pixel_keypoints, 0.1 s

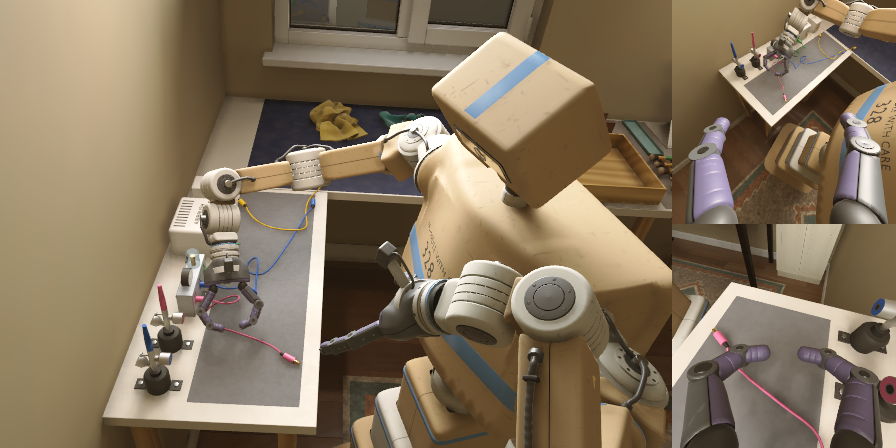R -209 217 1105, 14 97 -21, -97 9 -23, 28, tips 0 -23 130, 0 22 131. L 42 119 742, -45 17 88, 69 -55 46, 126, tips 0 75 146, 0 -74 147. Base. Camera 945, 6 -78 -63

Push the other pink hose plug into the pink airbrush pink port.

R383580485412660492385672485i500501500 L581626499564582500492682500 B500500500
